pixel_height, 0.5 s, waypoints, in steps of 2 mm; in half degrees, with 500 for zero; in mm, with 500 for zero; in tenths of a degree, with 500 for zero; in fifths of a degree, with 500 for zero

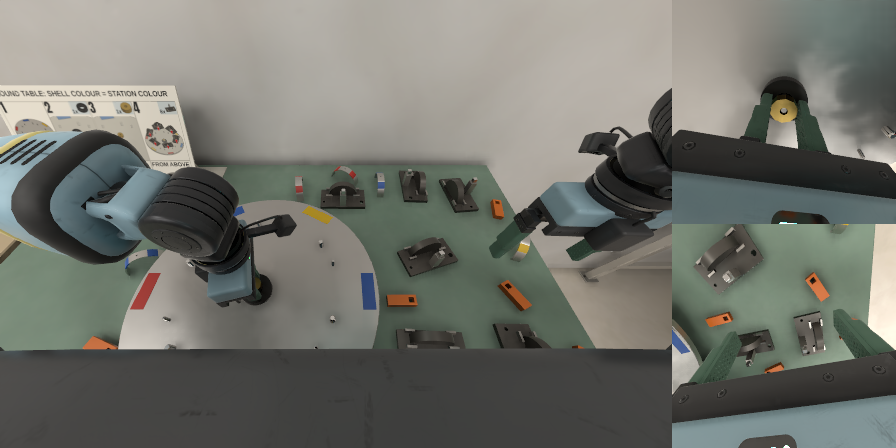R 310 302 169, 0 100 0, 100 0 -4, 110. L -148 389 147, -1 100 1, 25 1 -97, 28. Base. Head 0 54. Camera 1307, 0 81 59, 100 0 0

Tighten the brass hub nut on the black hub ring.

R537249503 L253284459500500500513 B500500500
